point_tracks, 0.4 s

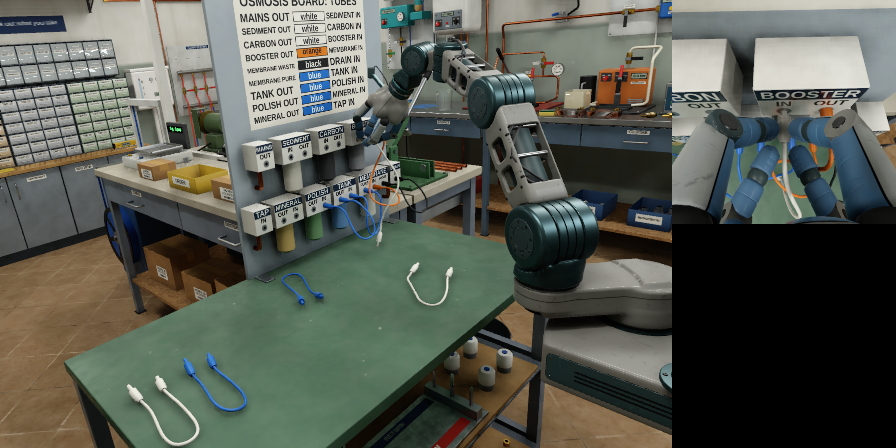R 87 -236 1308, -41 55 73, 90 35 25, 20, tips 0 -19 158, 19 0 158, 0 20 157, -20 0 157. Base. Camera 538, -8 -94 -34
0: (389.3, 102.5, 1.220)
1: (360.7, 132.0, 1.303)
2: (373.9, 137.9, 1.313)
3: (0.000, -0.019, 0.158)
4: (0.019, 0.000, 0.158)
5: (0.000, 0.020, 0.157)
6: (-0.020, 0.000, 0.157)
base: (0.000, 0.000, 0.000)

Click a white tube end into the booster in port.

0: (392.6, 107.2, 1.221)
1: (361.8, 134.3, 1.303)
2: (374.5, 140.5, 1.315)
5: (0.000, 0.019, 0.157)
